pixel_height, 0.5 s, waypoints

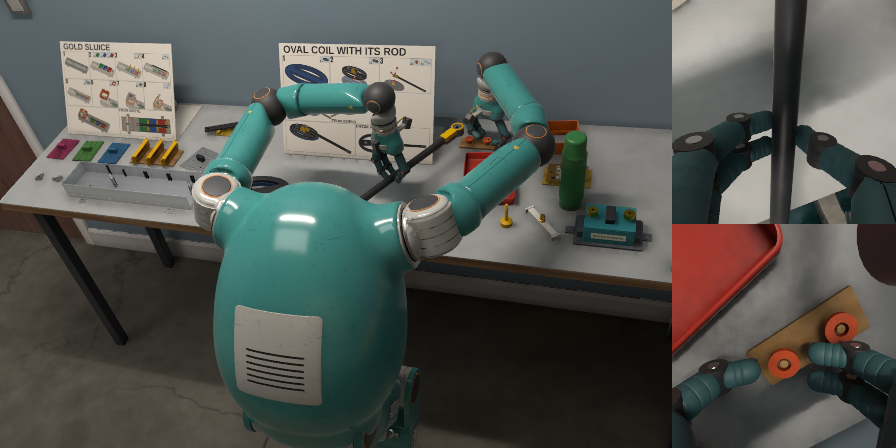R 207 1219 1515, -6 100 3, -66 -6 74, 33, tips 0 -25 130, 12 24 130, -12 24 131. L -47 1149 1341, 3 100 2, 66 -1 -75, 13, tips 0 15 144, 12 -15 146, -12 -14 146. Base. Camera 1234, -11 69 72, 99 16 0

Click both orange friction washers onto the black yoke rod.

R486140015500500499485t500506499i500491500m500491499 L393174086500500500487t500472485i500523489m500523489 B500500500
